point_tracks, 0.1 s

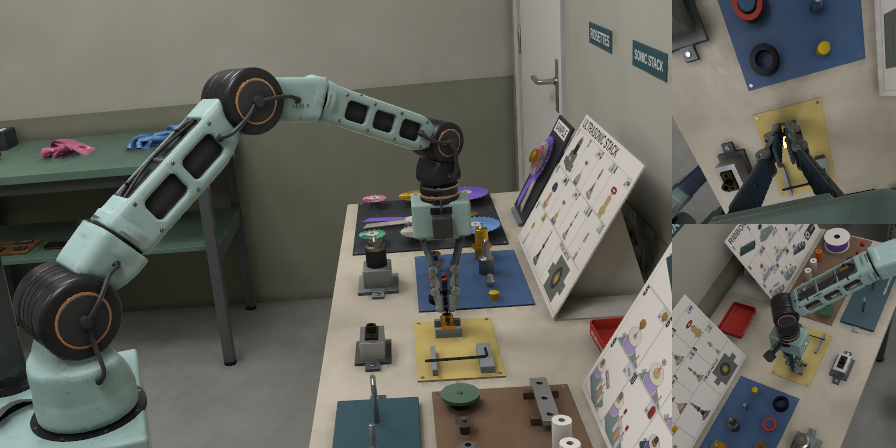R 188 129 1450, 9 94 31, 99 -7 -9, 7. Base. Camera 646, -10 -94 -31
0: (440.8, 232.2, 1.412)
1: (436.8, 298.5, 1.451)
2: (452.5, 297.5, 1.449)
base: (0.000, 0.000, 0.000)

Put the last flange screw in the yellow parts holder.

0: (439.9, 234.5, 1.415)
1: (438.8, 300.6, 1.453)
2: (450.5, 299.8, 1.451)
